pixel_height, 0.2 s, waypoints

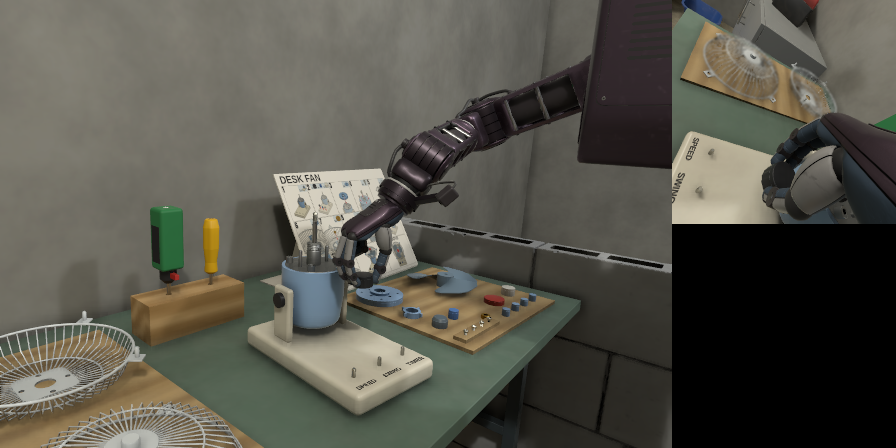R 50 208 647, 1 100 -1, -95 0 -30, 20, tips 12 23 104, 20 54 105, 5 57 105, -9 36 47, -18 35 43. Base. Camera 363, 1 20 98, 100 -4 0

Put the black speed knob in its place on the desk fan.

R354336090500498501485t502524492i498490497m500485494r501499501l501499501 B500500500
